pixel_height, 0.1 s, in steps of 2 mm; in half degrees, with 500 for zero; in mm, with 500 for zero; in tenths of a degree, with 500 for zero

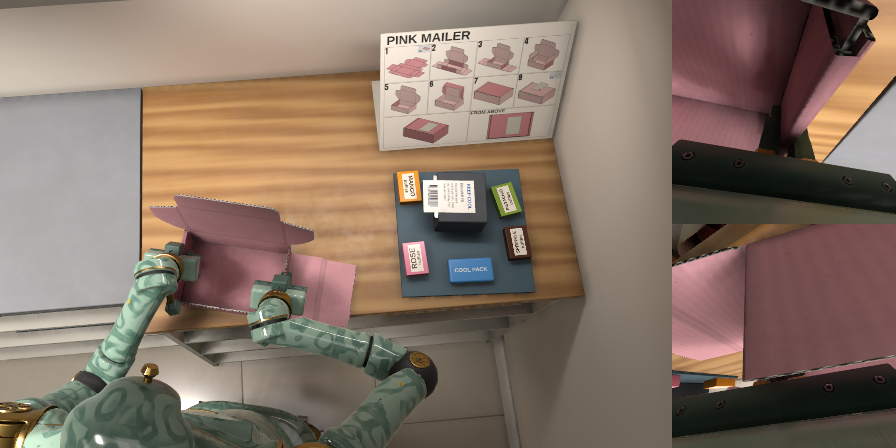R -103 1428 342, 8 78 62, -99 -1 14, 2. L -327 1419 393, 5 88 47, -99 -1 14, 9. Base. Camera 2306, 1 95 31, 100 -1 0

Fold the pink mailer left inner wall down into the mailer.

R285278436501500499498 L186255439500500499499 B500500500
